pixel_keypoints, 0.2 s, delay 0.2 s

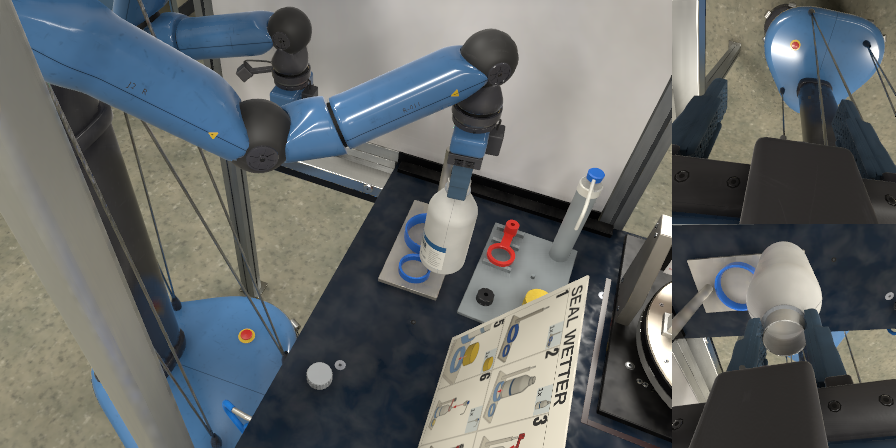R 196 -66 939, -2 67 74, -29 71 -65, 36. L -83 -176 1160, -2 67 74, -35 69 -63, 94. Base. Camera 915, 2 -67 -74

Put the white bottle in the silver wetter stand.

R635345498622421495618449501 L454288499445391500467340499 B516507500
